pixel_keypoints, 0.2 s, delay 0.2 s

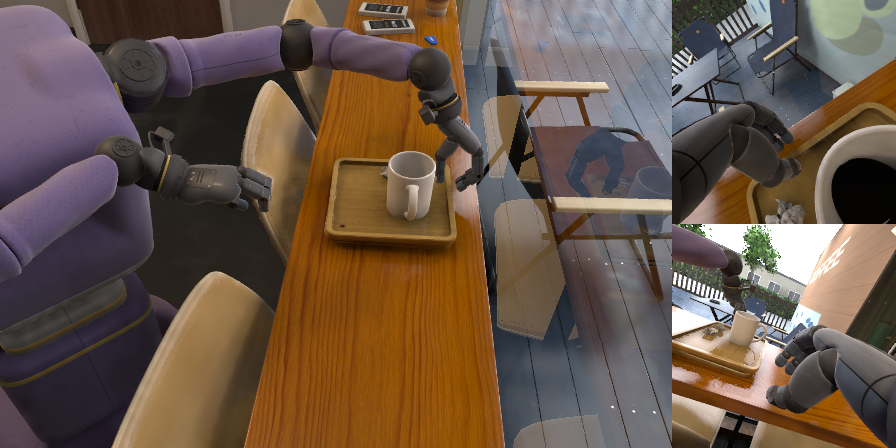R -131 -34 905, 47 46 75, 87 -13 -47, 27, tips 17 19 105, 26 61 106, 7 61 106. L 209 -82 1052, -23 82 52, -97 -24 -6, 22, tips 17 -22 105, 26 -59 107, 7 -59 107. Camera 703, 0 -74 -67

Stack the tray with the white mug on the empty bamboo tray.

R367404500403469501429462499t500499500m500500500 L636263467600356469625367470t500503500i500497500m500497500
